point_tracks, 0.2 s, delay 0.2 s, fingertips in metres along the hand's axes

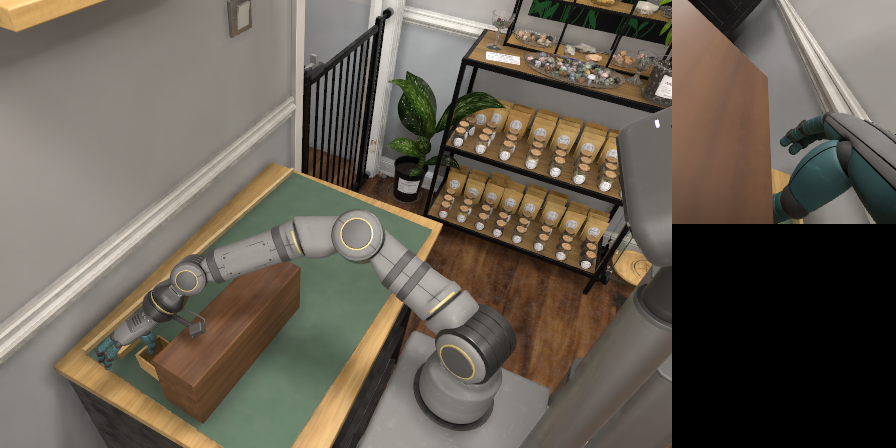R -397 254 944, -30 72 63, -80 17 -58, 67, tips 14 0 105, 18 80 105, 4 80 105. Base. Camera 939, 7 -73 -68
0: (131.2, 317.6, 0.868)
1: (151.9, 347.8, 0.969)
2: (104.4, 362.5, 0.918)
3 thumb: (0.014, 0.000, 0.105)
4 index: (0.018, 0.080, 0.105)
5 middle: (0.004, 0.080, 0.105)
base: (0.000, 0.000, 0.000)

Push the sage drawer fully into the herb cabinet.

0: (129.6, 316.3, 0.870)
1: (150.7, 347.3, 0.969)
2: (103.4, 361.7, 0.920)
3 thumb: (0.011, 0.000, 0.104)
